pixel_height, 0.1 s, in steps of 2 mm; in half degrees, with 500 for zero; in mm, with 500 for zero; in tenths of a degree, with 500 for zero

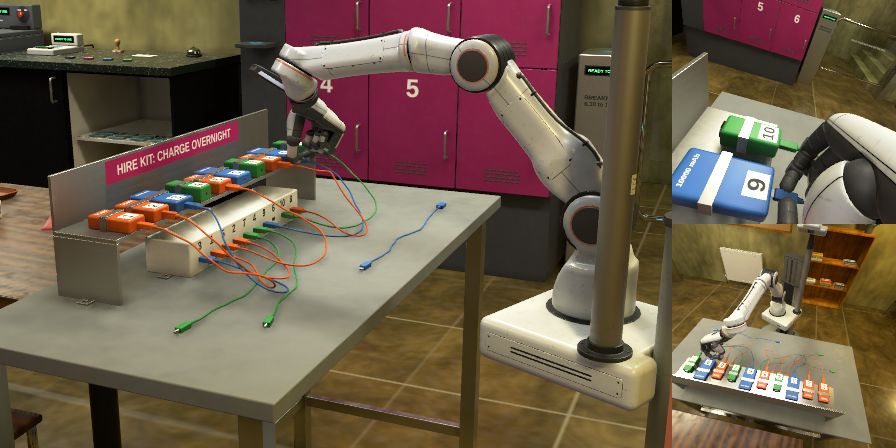R -87 459 2106, -25 95 16, 59 1 81, 0, tips 19 54 153, 26 80 156, 9 64 89, -15 61 80, -31 59 72. Base. Camera 1401, 0 28 96, 100 0 0

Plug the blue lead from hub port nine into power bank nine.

R296162471500500500500t509522488i505477486m500500500r500500500l501500500 B500500500
